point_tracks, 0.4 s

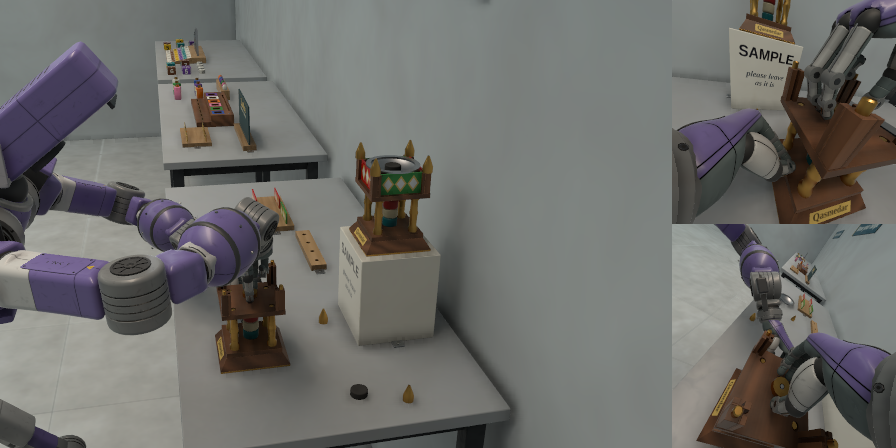R -173 132 1419, -3 92 40, -8 -40 91, 34, tips 15 22 124, 24 71 126, 7 71 125, -10 40 66. L -188 199 1507, 16 92 -35, -97 8 -22, 0, tips 19 -39 124, 17 -51 124, 7 -44 72, -10 -40 64. Base. Camera 833, 2 -92 -40
0: (247.5, 234.5, 1.371)
1: (248.4, 295.6, 1.394)
2: (249.2, 282.6, 1.443)
3: (0.015, 0.022, 0.124)
4: (0.024, 0.071, 0.126)
5: (0.007, 0.071, 0.125)
6: (-0.010, 0.040, 0.066)
10: (240.6, 263.4, 1.549)
11: (242.2, 317.0, 1.504)
12: (251.6, 315.9, 1.509)
13: (0.019, -0.039, 0.124)
14: (0.017, -0.051, 0.124)
15: (0.007, -0.044, 0.072)
16: (-0.010, -0.040, 0.064)
base: (0.000, 0.000, 0.000)

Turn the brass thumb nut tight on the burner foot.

0: (247.9, 234.8, 1.371)
1: (249.3, 295.6, 1.395)
2: (249.2, 283.0, 1.443)
3: (0.015, 0.023, 0.124)
4: (0.024, 0.069, 0.126)
5: (0.007, 0.070, 0.125)
10: (240.7, 266.0, 1.551)
11: (242.1, 319.8, 1.508)
12: (251.5, 318.8, 1.512)
13: (0.015, -0.040, 0.124)
14: (0.017, -0.053, 0.125)
